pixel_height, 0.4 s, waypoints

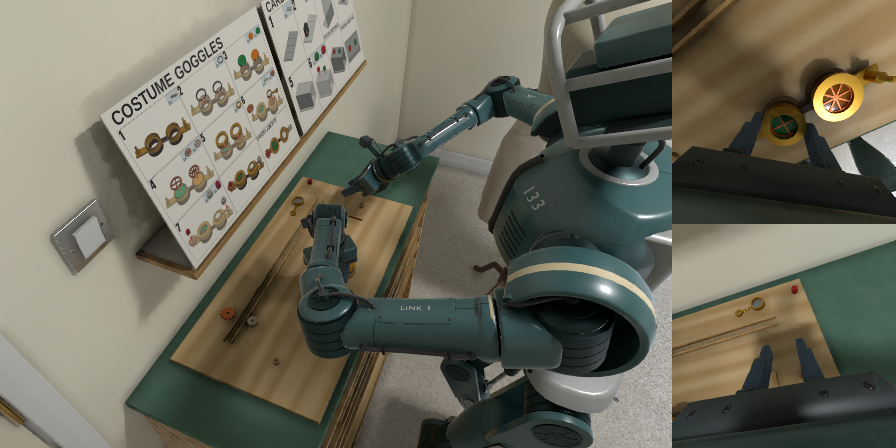R 37 826 951, -61 73 32, 46 0 89, 34. L -13 860 656, 0 100 0, 92 0 40, 58. Base. Camera 911, 0 71 70, 100 0 0

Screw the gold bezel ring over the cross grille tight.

R349187085500499499500 L329281052500499500515 B500500500
